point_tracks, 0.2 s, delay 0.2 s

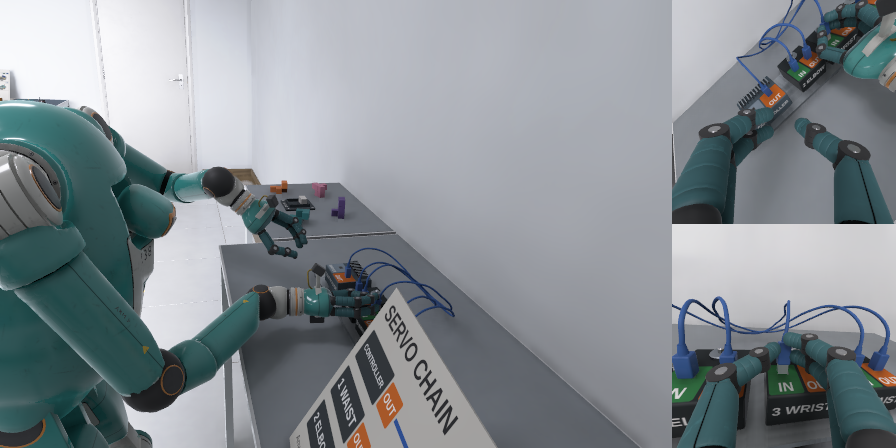R 76 164 1019, 99 0 13, 13 19 -97, 5, tips 0 -12 145, 12 7 145, -12 13 147. L -96 54 1139, 74 64 20, -39 65 -66, 23, tips 0 21 146, 12 -19 147, -12 -19 147. Base. Camera 582, 5 -94 -34
0: (314.8, 300.5, 1.003)
1: (369.5, 297.3, 1.031)
2: (371.8, 301.4, 1.006)
3: (0.000, -0.012, 0.145)
4: (0.012, 0.007, 0.145)
5: (-0.012, 0.013, 0.147)
10: (255.9, 213.4, 1.115)
11: (290.7, 251.9, 1.125)
12: (298.6, 239.7, 1.152)
13: (0.000, 0.021, 0.146)
14: (0.012, -0.019, 0.147)
15: (-0.012, -0.019, 0.147)
base: (0.000, 0.000, 0.000)

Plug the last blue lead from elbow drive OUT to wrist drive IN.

0: (314.2, 301.6, 1.004)
1: (369.1, 298.8, 1.029)
2: (371.0, 302.0, 1.009)
3: (0.000, -0.001, 0.139)
4: (0.012, 0.001, 0.142)
5: (-0.012, -0.001, 0.141)
10: (255.9, 213.5, 1.115)
11: (290.7, 252.0, 1.125)
12: (298.6, 239.8, 1.153)
